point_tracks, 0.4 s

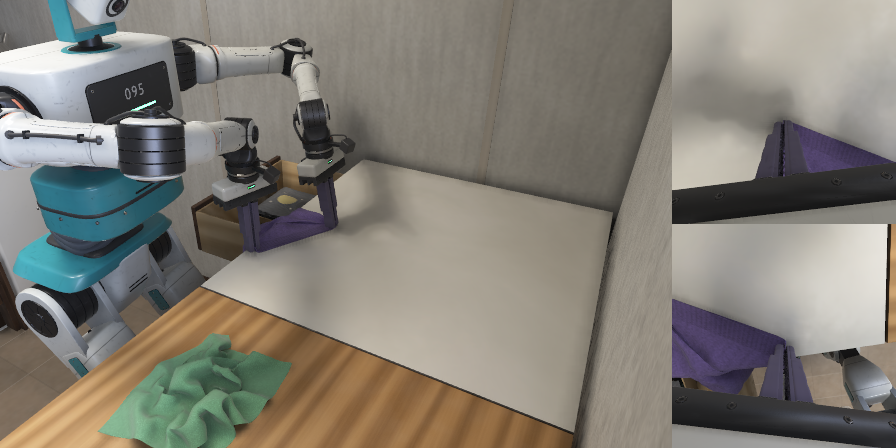R -186 45 1109, 1 86 52, -73 36 -58, 4. L -11 -7 1192, 15 89 43, -49 45 -75, 4. Base. Camera 1417, -1 -86 -51
0: (245.4, 195.4, 1.047)
1: (255.5, 241.3, 1.116)
2: (246.5, 245.4, 1.102)
10: (322.3, 173.0, 1.140)
11: (327.9, 222.2, 1.183)
12: (332.8, 217.8, 1.201)
base: (0.000, 0.000, 0.000)

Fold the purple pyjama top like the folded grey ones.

0: (247.1, 197.4, 1.037)
1: (256.4, 244.5, 1.103)
2: (249.0, 248.0, 1.091)
10: (322.7, 172.6, 1.135)
11: (328.6, 221.8, 1.179)
12: (333.3, 217.6, 1.195)
